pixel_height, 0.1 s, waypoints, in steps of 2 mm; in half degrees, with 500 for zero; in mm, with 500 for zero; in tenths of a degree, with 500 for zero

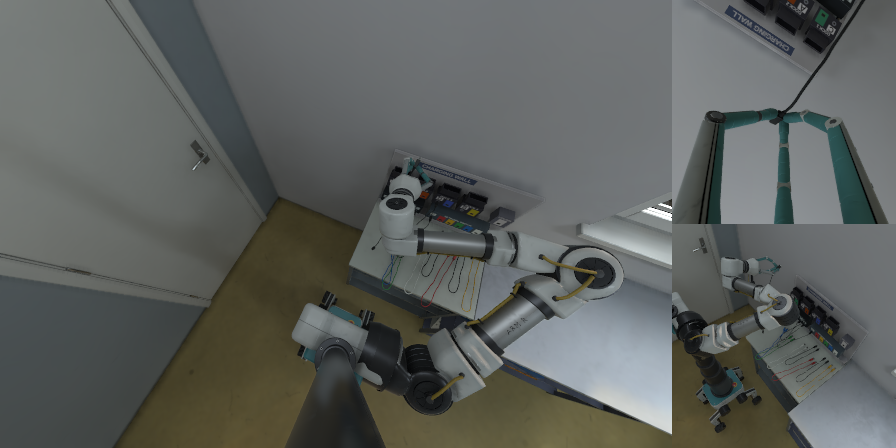R 247 582 475, 38 41 83, -91 0 41, 4, tips 0 -17 197, 2 3 198, -4 2 200. Base. Camera 1942, 0 91 42, 100 0 0

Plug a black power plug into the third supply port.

R412165680500500500552t500531487i461475473m544475470 B500499500
